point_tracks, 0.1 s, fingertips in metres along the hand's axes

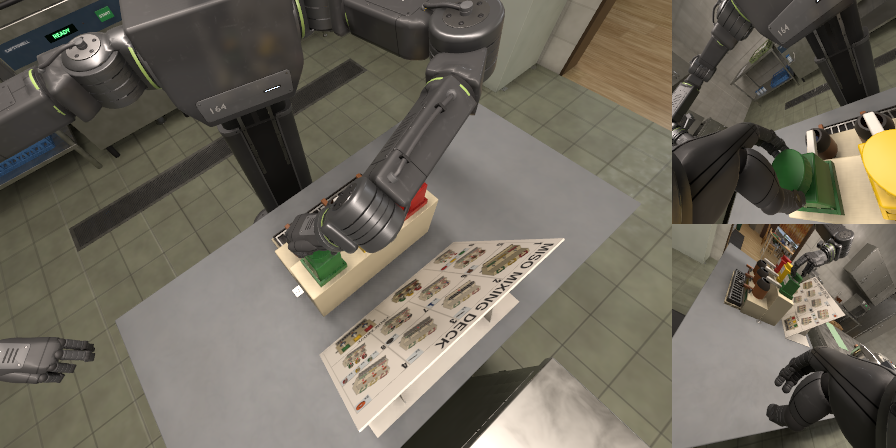R -452 228 555, 10 47 88, 99 -10 -7, 22, tips 13 22 104, 20 57 105, 6 56 105, -9 34 55, -18 33 50. L -31 37 558, 11 48 87, 93 27 -26, 46, tips 12 -11 104, 20 -69 105, 5 -70 105, -8 -36 47, -18 -35 42. Base. Camera 750, -10 -47 -88
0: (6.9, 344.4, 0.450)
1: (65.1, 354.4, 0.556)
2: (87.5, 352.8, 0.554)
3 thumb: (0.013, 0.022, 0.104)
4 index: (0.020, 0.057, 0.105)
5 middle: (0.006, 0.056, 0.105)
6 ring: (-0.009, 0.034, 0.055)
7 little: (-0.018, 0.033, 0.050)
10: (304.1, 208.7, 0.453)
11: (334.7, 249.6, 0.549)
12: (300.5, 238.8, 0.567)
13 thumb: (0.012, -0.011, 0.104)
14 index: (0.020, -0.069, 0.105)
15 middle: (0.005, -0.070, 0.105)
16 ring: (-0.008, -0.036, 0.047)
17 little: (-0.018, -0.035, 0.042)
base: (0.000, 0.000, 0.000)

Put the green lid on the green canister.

0: (7.2, 344.5, 0.450)
1: (65.2, 354.5, 0.556)
2: (87.7, 352.8, 0.554)
7 little: (-0.018, 0.033, 0.049)
10: (303.8, 208.5, 0.454)
11: (330.9, 248.5, 0.551)
12: (304.6, 239.6, 0.566)
13 thumb: (0.013, -0.017, 0.104)
14 index: (0.019, -0.065, 0.105)
15 middle: (0.005, -0.066, 0.105)
16 ring: (-0.008, -0.035, 0.047)
